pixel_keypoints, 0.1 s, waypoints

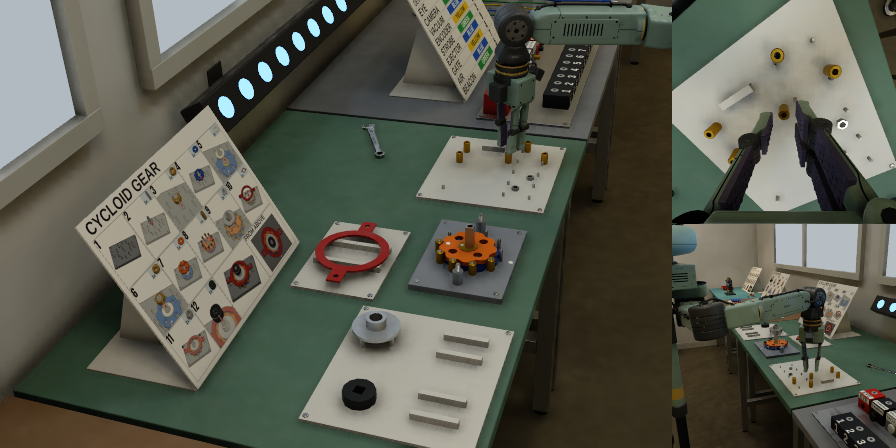R 354 -171 1909, 6 85 52, 60 38 -70, 24. Base. Camera 912, -6 -85 -52

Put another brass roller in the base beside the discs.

R673302504663377504679388504 B500500500
